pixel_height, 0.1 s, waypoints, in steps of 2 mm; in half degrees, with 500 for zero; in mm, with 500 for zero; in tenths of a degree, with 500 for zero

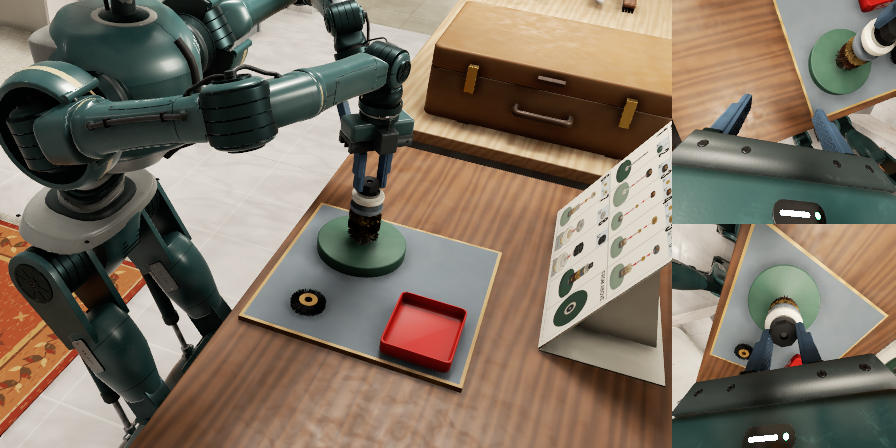R 110 621 1014, 0 100 0, 92 0 40, 32. L 119 624 1212, 32 87 -38, -78 1 -63, 85. Base. Camera 1636, 5 57 82, 100 -8 0

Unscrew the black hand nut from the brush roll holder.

R369180507500446499468 L369128506500500500500 B500500500
